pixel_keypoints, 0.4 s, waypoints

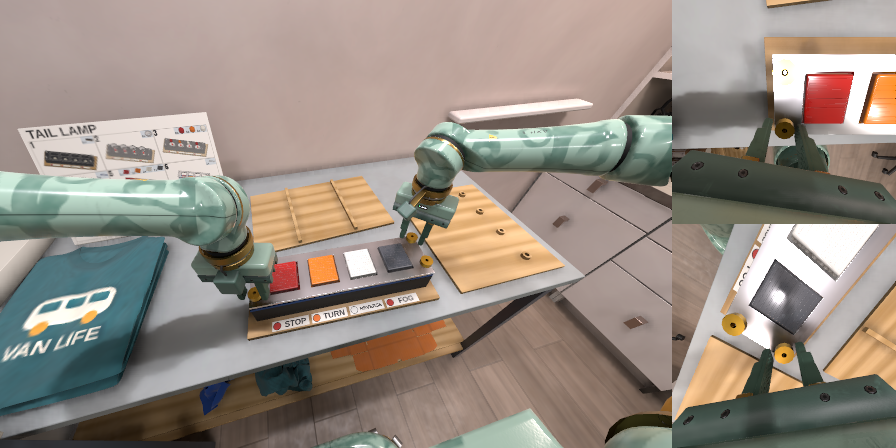R 178 27 520, 0 70 72, -86 -36 35, 32. L -155 128 420, 0 70 71, 100 2 -1, 32. Base. Head -14 46. Camera 1269, 0 -70 -72

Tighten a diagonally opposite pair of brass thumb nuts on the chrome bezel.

R590455502582519508568512495 L397542500426601500409600500 B500500500
